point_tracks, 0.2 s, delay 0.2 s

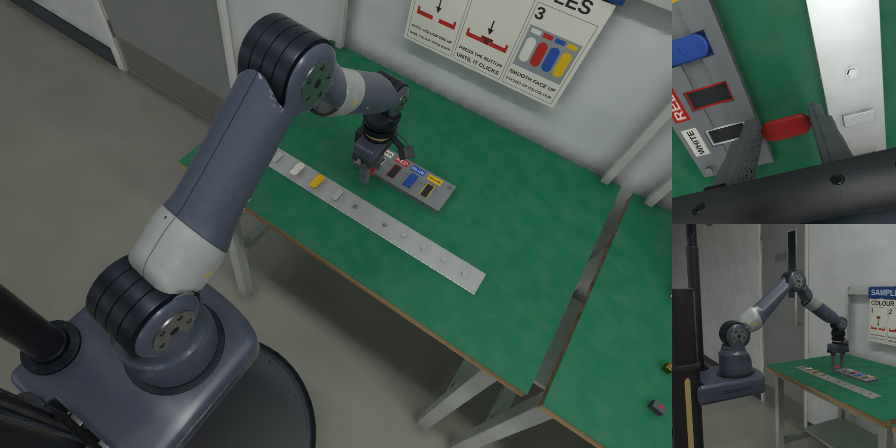R 78 -121 1038, -7 55 83, -57 67 -48, 44. Base. Camera 849, 7 -54 -84
0: (376.8, 132.6, 0.938)
1: (376.5, 161.8, 1.053)
2: (361.8, 178.7, 1.023)
base: (0.000, 0.000, 0.000)

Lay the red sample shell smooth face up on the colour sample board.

0: (402.3, 123.9, 0.966)
1: (399.1, 153.6, 1.080)
2: (386.0, 169.1, 1.051)
